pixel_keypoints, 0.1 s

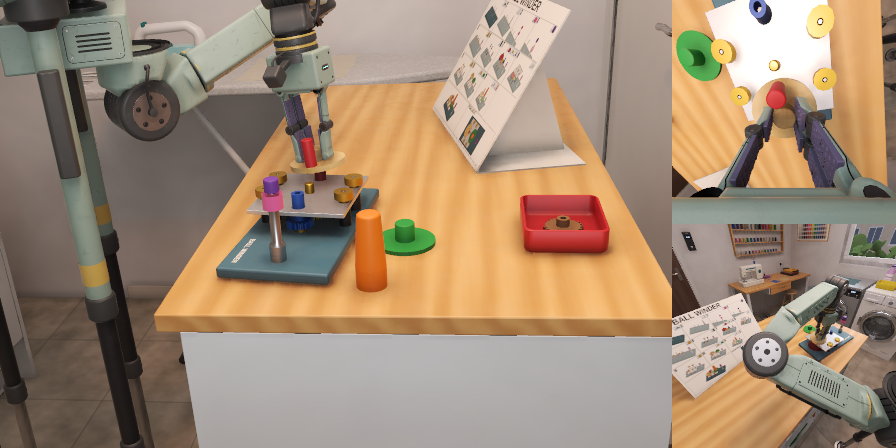R -32 -118 1207, 17 93 34, -86 -2 50, 26. Base. Camera 473, -6 -92 -40

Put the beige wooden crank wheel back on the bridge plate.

R464272501489386502468387499 B500500500
